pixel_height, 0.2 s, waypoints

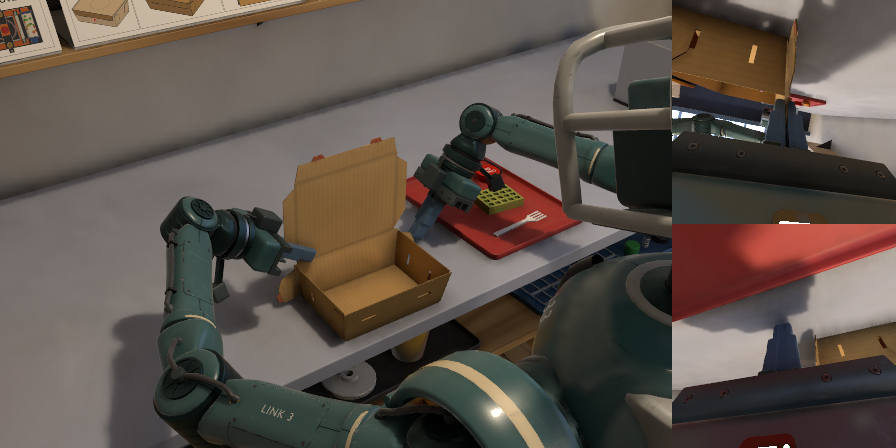R 141 770 1156, -48 84 -25, 47 0 -88, 0. L -45 711 1009, 72 53 45, -54 1 84, 1. Base. Camera 789, 0 55 84, 100 0 0

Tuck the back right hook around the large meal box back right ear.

R419234019500505500501 L304252078500500500499 B500500500
